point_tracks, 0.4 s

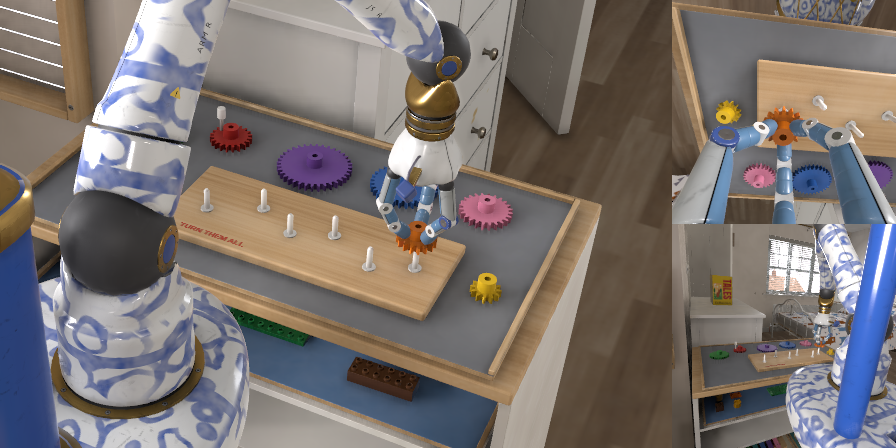R 105 4 1438, -5 80 60, -65 -48 58, 17, tips 0 -17 146, 14 8 146, -14 9 146. Base. Camera 963, 5 -79 -61
0: (425.9, 148.0, 1.366)
1: (426.8, 233.2, 1.427)
2: (406.6, 219.2, 1.449)
3: (0.000, -0.017, 0.146)
4: (0.014, 0.008, 0.146)
5: (-0.014, 0.009, 0.146)
base: (0.000, 0.000, 0.000)

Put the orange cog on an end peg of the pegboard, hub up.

0: (426.0, 149.6, 1.368)
1: (422.6, 231.8, 1.434)
2: (410.9, 223.5, 1.447)
3: (0.000, -0.006, 0.141)
4: (0.001, -0.001, 0.139)
5: (0.000, 0.000, 0.138)
